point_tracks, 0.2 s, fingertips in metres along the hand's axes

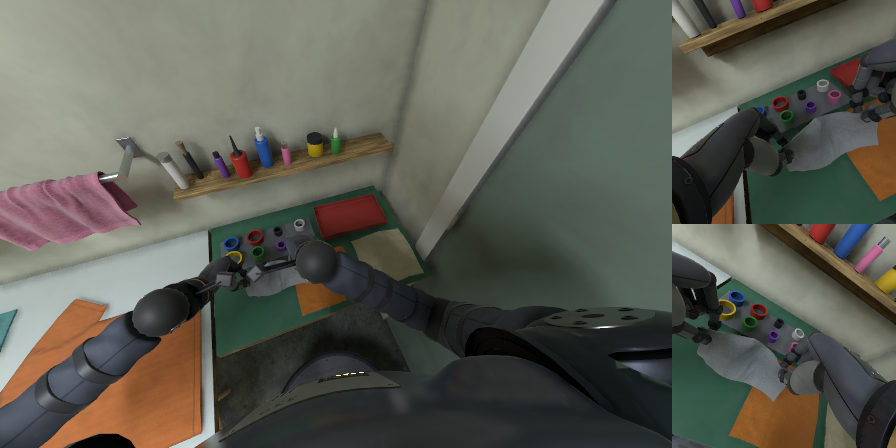R -104 109 588, -13 62 77, -31 -76 57, 0, tips 13 49 121, 16 61 124, 6 45 62, -10 43 55, -22 42 51. L -233 146 579, 34 46 82, 32 76 -57, 0, tips 16 -39 123, 17 -54 124, 6 -45 63, -10 -44 55, -22 -42 50. Base. Camera 652, 0 -59 -81
0: (295.0, 238.3, 0.495)
1: (296.0, 267.8, 0.582)
2: (294.4, 261.2, 0.593)
3 thumb: (0.013, 0.049, 0.121)
4 index: (0.016, 0.061, 0.124)
5 middle: (0.006, 0.045, 0.062)
6 ring: (-0.010, 0.043, 0.055)
7 little: (-0.022, 0.042, 0.051)
10: (207.1, 264.9, 0.481)
11: (245.0, 282.9, 0.573)
12: (244.3, 275.9, 0.584)
13 thumb: (0.016, -0.039, 0.123)
14 index: (0.017, -0.054, 0.124)
15 middle: (0.006, -0.045, 0.063)
16 ring: (-0.010, -0.044, 0.055)
17 little: (-0.022, -0.042, 0.050)
base: (0.000, 0.000, 0.000)

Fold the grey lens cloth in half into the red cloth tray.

0: (305.3, 233.5, 0.502)
1: (304.8, 263.4, 0.588)
2: (303.0, 257.0, 0.600)
3 thumb: (0.016, 0.056, 0.118)
4 index: (0.017, 0.051, 0.121)
5 middle: (0.006, 0.046, 0.063)
6 ring: (-0.010, 0.043, 0.056)
7 little: (-0.021, 0.041, 0.051)
10: (219.0, 259.2, 0.488)
11: (254.5, 277.9, 0.580)
12: (253.7, 271.1, 0.591)
13 thumb: (0.017, -0.050, 0.119)
14 index: (0.019, -0.043, 0.120)
15 middle: (0.006, -0.046, 0.063)
